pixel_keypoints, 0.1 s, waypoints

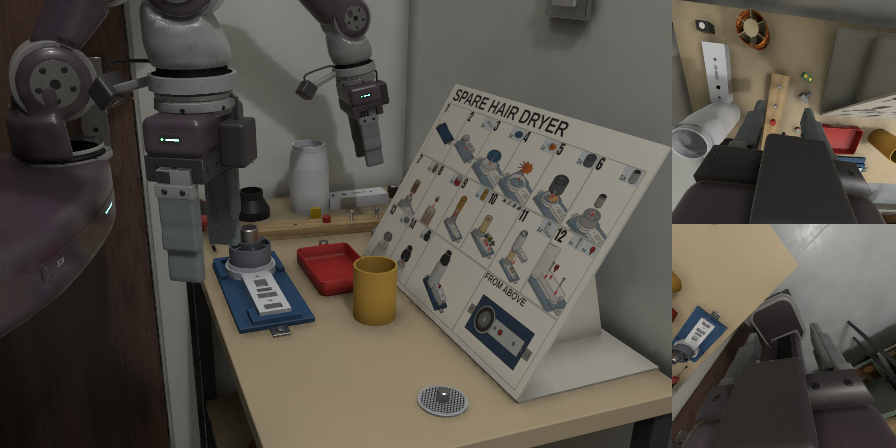R -113 21 588, 1 94 35, -22 35 -91, 71. L 55 -119 1137, 18 90 39, 24 34 -91, 53. Base. Camera 429, 0 -94 -35

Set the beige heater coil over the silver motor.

R360330500390507500348566500 L548283546569390544553374547 B500501500
